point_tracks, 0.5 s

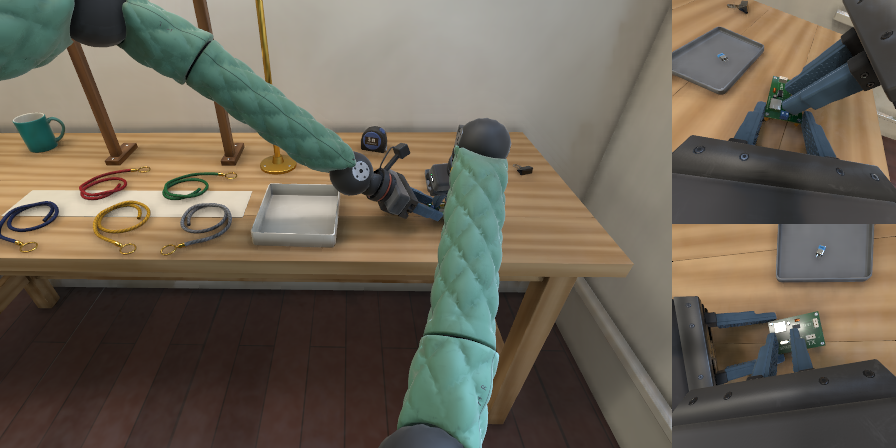R 233 -51 842, -6 39 92, 99 -10 11, 18. L 211 -37 859, 87 31 39, 14 59 -79, 49. Camera 514, -2 -80 -61
0: (462.0, 170.9, 0.732)
1: (433.8, 200.2, 0.840)
2: (450.4, 198.6, 0.844)
10: (386.2, 187.8, 0.812)
11: (435.7, 215.4, 0.832)
12: (425.2, 198.0, 0.886)

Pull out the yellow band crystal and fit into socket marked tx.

0: (461.3, 172.5, 0.733)
1: (437.5, 201.1, 0.842)
2: (446.3, 200.2, 0.844)
10: (386.3, 187.6, 0.813)
11: (435.0, 214.0, 0.836)
12: (426.0, 199.1, 0.883)
